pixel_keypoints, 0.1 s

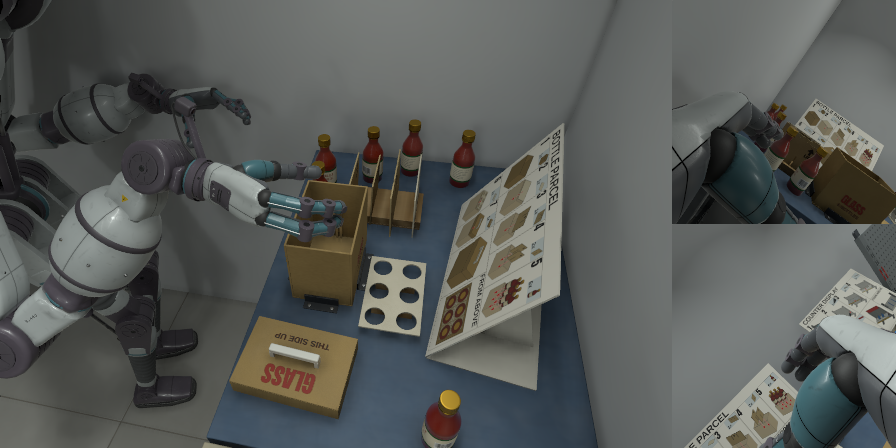R -23 -48 684, 93 -5 36, 32 59 -74, 89, tips 22 3 153, 30 112 155, 6 113 154. L -290 -233 1118, 48 79 -39, -87 48 -9, 119, tips 21 13 152, 30 -130 154, 6 -130 154. Camera 776, -3 -70 -72

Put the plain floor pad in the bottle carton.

R426435529488423535511461556t500511500i500490500m500489500 L363307500
